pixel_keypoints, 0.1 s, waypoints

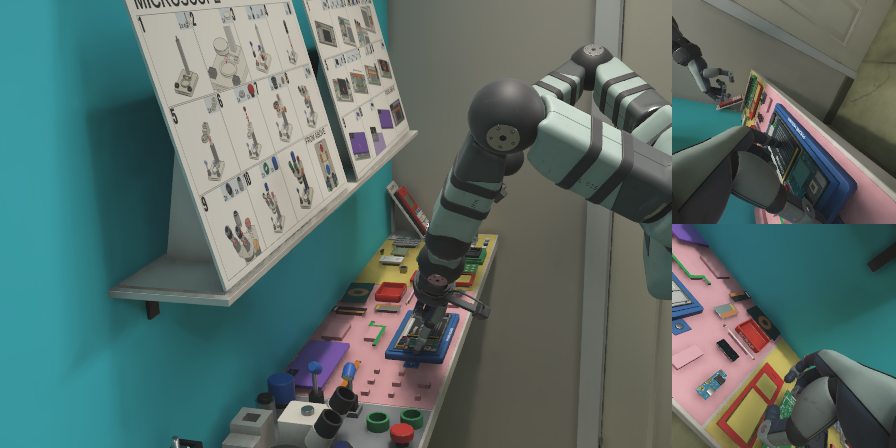R 236 42 1590, 5 96 28, -95 -4 30, 20, tips 14 16 91, 14 62 91, 5 36 62, -9 34 56. L 147 187 1337, -28 88 38, -29 30 -91, 61, tips 12 10 103, 12 -90 103, 5 -36 62, -8 -34 55. Base. Camera 591, -5 -96 -28

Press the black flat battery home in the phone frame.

R616444500627531500604529501t499499499i500500500m500500499r500500500 L610571501581677501591650498t500499500i501500501m500500500r500500500 B500500500
